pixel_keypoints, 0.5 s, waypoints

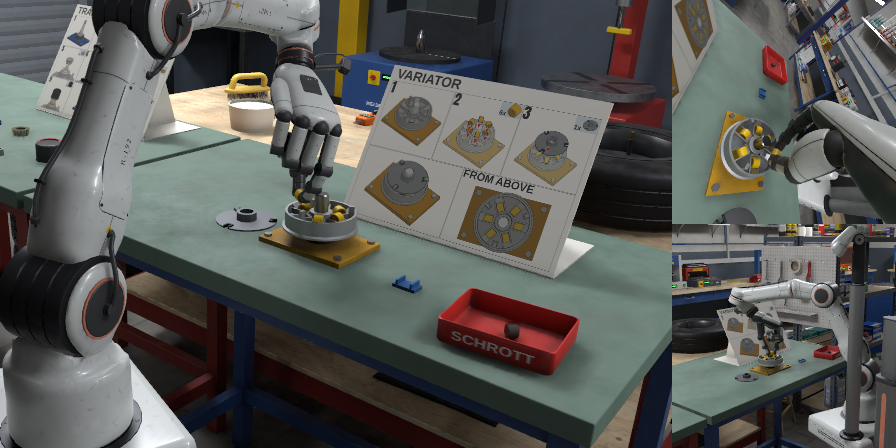R -63 -60 1307, -27 94 23, 45 33 -83, 0, tips 32 53 176, 31 84 177, 8 57 91, -14 57 93, -30 55 85. Base. Camera 1376, 6 -93 -36

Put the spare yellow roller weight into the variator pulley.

R480363504459465503464470504t501513495i499489496m500500500r500500499l500500500 B500500500
